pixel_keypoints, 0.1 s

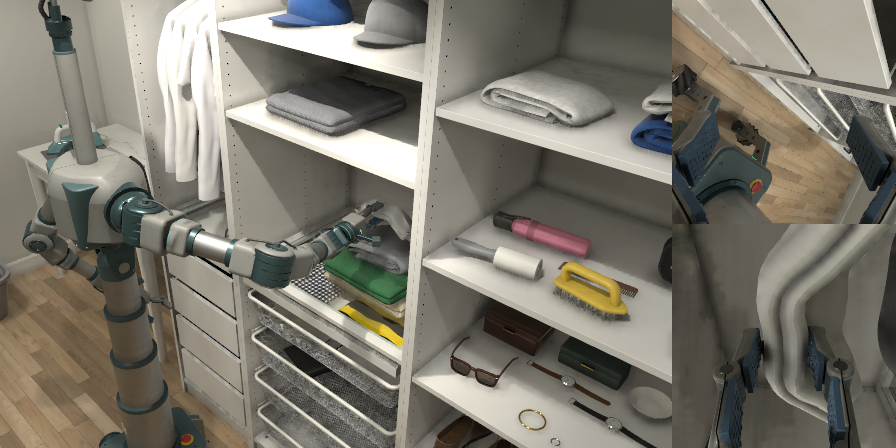R 126 -35 1858, 67 -43 60, 5 84 54, 36. L -651 337 2324, 65 55 52, 75 -54 -37, 96. Base. Camera 2133, 0 -87 -50

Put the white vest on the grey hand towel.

R526499520552469524552478513 L300609500337621500317644500 B500500500
